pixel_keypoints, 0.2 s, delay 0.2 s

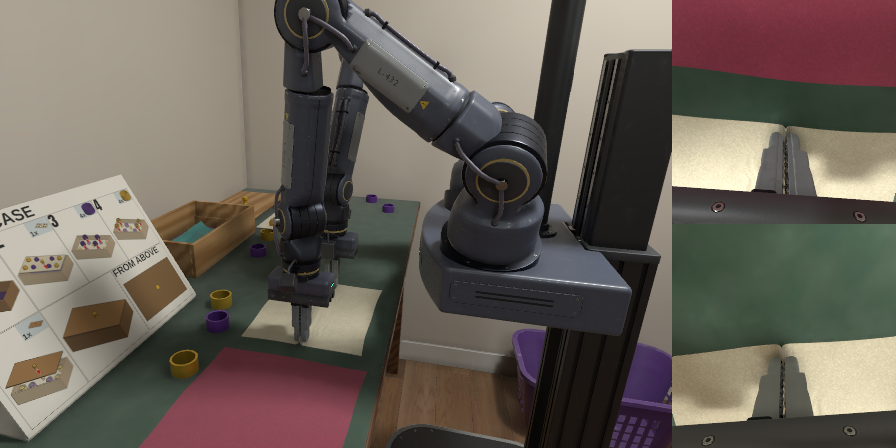R -9 135 1014, -1 95 32, 97 9 -24, 2. L -63 202 808, -2 95 31, -97 -9 23, 2. Base. Camera 464, 2 -95 -32

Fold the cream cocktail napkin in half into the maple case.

R496479483493553483499554485 L464531478461623478470625480
